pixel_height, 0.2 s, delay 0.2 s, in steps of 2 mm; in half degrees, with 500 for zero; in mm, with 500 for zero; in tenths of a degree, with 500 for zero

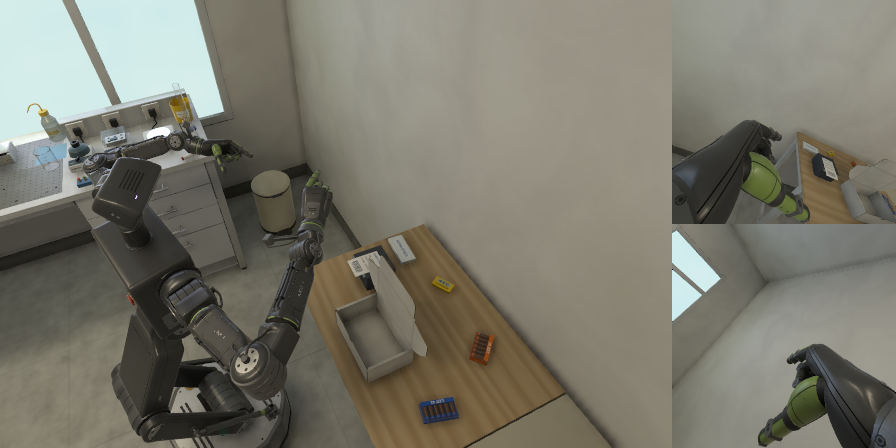R -95 784 891, 13 49 86, 8 -87 48, 72, tips 15 -12 123, 15 105 124, 6 44 75, -10 40 66, -21 39 60. L -398 908 1217, 65 42 -63, -69 0 -72, 71, tips 15 12 123, 15 -104 124, 6 -44 74, -10 -40 66, -22 -39 59. Base. Camera 2106, -4 71 70, 100 5 0

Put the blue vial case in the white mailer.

R330209635491514564501t500500500i500500501m500500500r500499501l500500500 L237161599500500500501t500500500i500498500m500500500r500500500l500500500
